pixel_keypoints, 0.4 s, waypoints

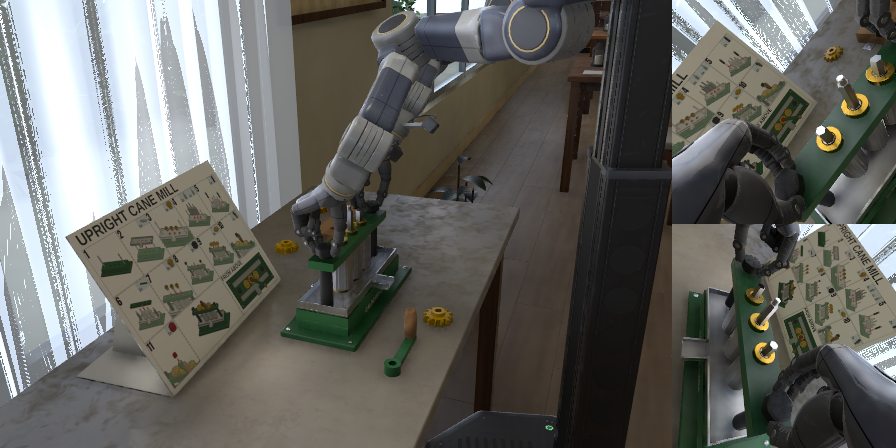R 74 -43 1305, 4 93 38, -86 22 -46, 24, tips 13 27 123, 23 67 125, 5 66 125, -10 40 63, -21 39 57. L -19 41 1103, 4 93 37, 72 23 -65, 25, tips 17 -26 124, 24 -66 124, 6 -67 125, -9 -41 64, -21 -39 57. Base. Camera 622, -3 -93 -37

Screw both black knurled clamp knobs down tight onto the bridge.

R533384499541467489527467508t502509498i499494499m500495499r500500498l501501498 L485437499488538501487528499t500490497i500503499m500505498r499500498l500500498 B500500500
